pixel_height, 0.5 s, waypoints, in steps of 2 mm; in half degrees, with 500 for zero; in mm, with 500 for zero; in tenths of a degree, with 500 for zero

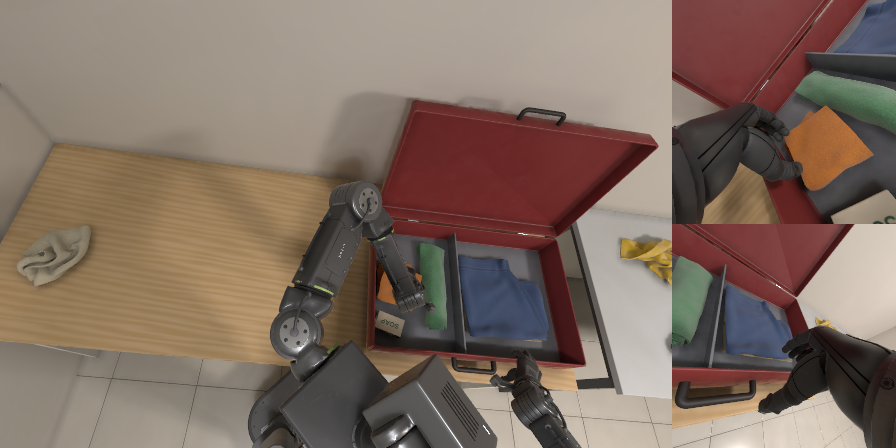R 595 978 81, 7 99 8, 63 -10 77, 71, tips 13 -2 105, 18 81 105, 3 81 105, -11 81 102, -23 82 89. L 331 1038 325, 0 100 0, -31 0 -95, 39, tips 13 -13 105, 18 -65 105, 4 -65 106, -10 -66 102, -23 -68 92. Base. Camera 1965, 11 89 45, 99 -12 0

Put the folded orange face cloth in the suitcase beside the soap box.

R508366494500500500499t500500500i500500499m500501500r500499500l500500500 L400273455503502510484t501484498i500509499m500506499r500503500l500503500 B500500500
